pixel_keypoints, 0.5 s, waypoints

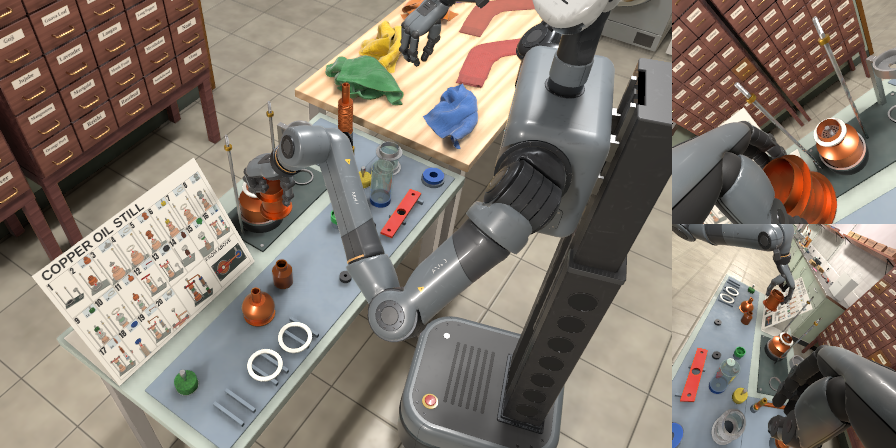R 202 -401 1486, 0 67 75, -87 36 -33, 9, tips 17 34 123, 25 60 124, 6 59 125, -13 40 67. L -138 -66 1327, 0 67 74, 85 39 -36, 51, tips 17 -9 123, 26 -79 124, 6 -74 125, -13 -42 57. Base. Camera 1956, 0 -67 -74

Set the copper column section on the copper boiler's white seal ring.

R587182500586249499578252501t500499500i500501500m500500500r500500499 L435335557450405555430390551t501480498i499510499m500513496r500501500 B500500500
